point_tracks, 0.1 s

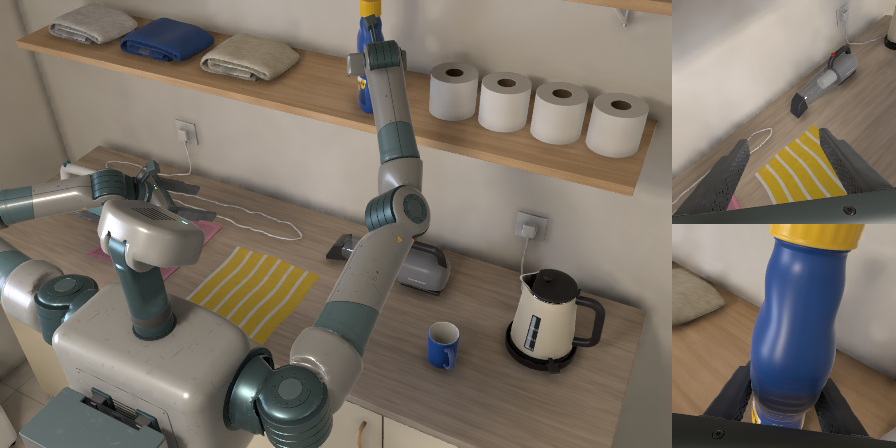R 83 -378 1668, -5 -16 99, 100 -7 4, 59. L -334 -52 1715, 65 11 75, 51 67 -53, 89. Camera 1402, -4 -78 -63
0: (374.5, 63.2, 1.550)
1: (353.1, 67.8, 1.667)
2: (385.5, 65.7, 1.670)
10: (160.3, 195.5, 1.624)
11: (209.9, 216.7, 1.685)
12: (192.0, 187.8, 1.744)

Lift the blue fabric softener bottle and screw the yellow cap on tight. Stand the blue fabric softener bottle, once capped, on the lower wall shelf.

0: (374.6, 62.3, 1.549)
1: (355.3, 67.0, 1.666)
2: (383.6, 65.2, 1.669)
10: (160.7, 195.3, 1.625)
11: (210.2, 216.6, 1.686)
12: (192.4, 187.8, 1.744)
